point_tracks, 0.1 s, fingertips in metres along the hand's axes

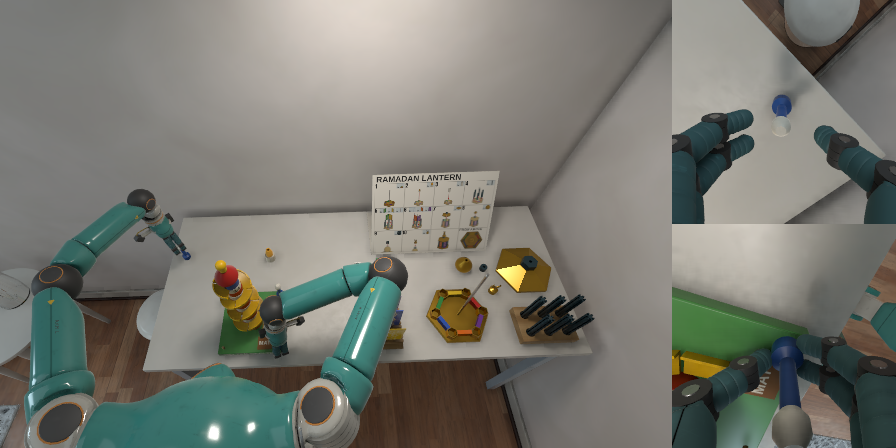R -180 364 1057, -10 62 77, 41 74 -54, 17, tips 0 -17 145, 12 18 146, -12 17 146. L -554 67 1196, 2 56 83, -69 -59 42, 48, tips 0 33 145, 12 -32 146, -12 -32 147. Base. Camera 1112, -1 -57 -82
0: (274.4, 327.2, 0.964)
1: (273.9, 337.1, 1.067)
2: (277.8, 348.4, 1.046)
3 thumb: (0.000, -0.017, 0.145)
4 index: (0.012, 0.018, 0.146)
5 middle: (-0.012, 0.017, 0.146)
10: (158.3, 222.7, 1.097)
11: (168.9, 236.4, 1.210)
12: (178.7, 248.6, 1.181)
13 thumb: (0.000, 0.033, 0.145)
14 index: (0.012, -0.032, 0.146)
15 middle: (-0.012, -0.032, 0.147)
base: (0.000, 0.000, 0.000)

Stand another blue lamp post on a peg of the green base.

0: (274.5, 327.3, 0.964)
1: (274.7, 339.3, 1.064)
2: (277.0, 346.2, 1.051)
3 thumb: (0.000, -0.013, 0.144)
4 index: (0.012, 0.014, 0.145)
5 middle: (-0.012, 0.014, 0.145)
10: (160.7, 224.7, 1.108)
11: (171.4, 238.5, 1.221)
12: (180.4, 249.7, 1.194)
13 thumb: (0.000, 0.028, 0.145)
14 index: (0.012, -0.028, 0.146)
15 middle: (-0.012, -0.027, 0.147)
